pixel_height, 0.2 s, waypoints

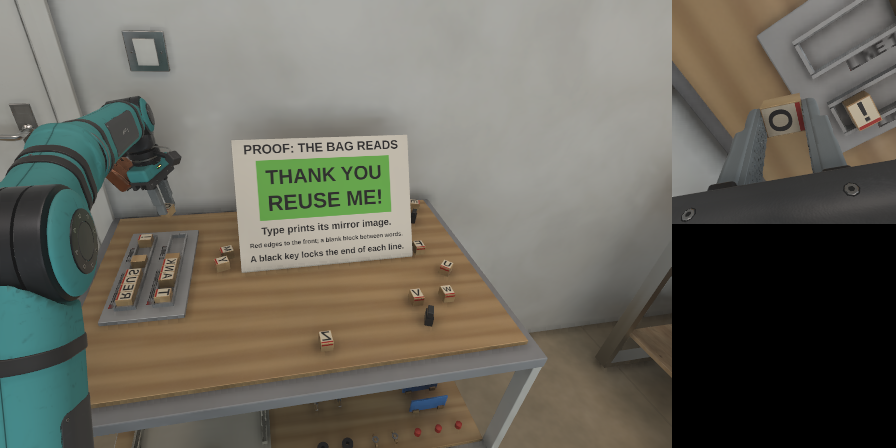R -397 535 844, 17 98 -2, -14 0 -99, 29. Camera 631, 3 56 83, 100 -5 0

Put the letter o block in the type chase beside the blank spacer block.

R167210096500552500491
